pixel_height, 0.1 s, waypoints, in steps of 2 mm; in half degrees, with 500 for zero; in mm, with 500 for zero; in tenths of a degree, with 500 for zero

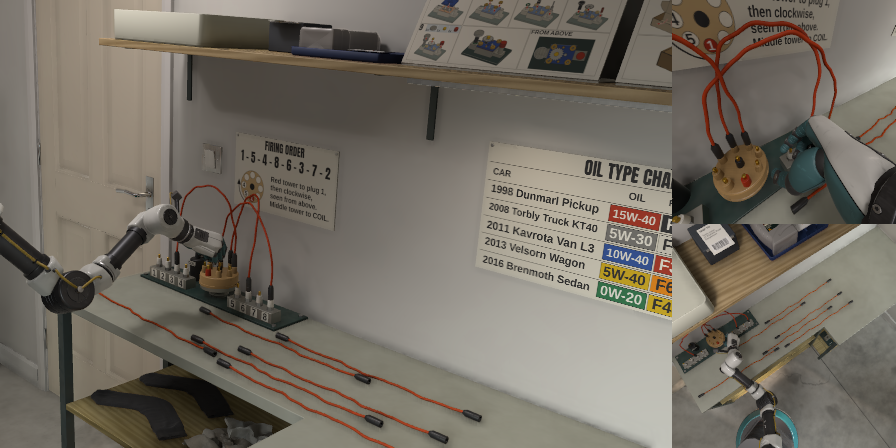R -309 638 2024, 6 79 61, 100 -7 -1, 14, tips 15 26 124, 15 67 125, 7 43 74, -10 40 66, -21 39 59. Base. Camera 1595, 2 25 97, 100 -6 0

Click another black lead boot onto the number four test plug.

R207262474499480501500t500500500i500499501m500500500r500501499l500500500 B500499500
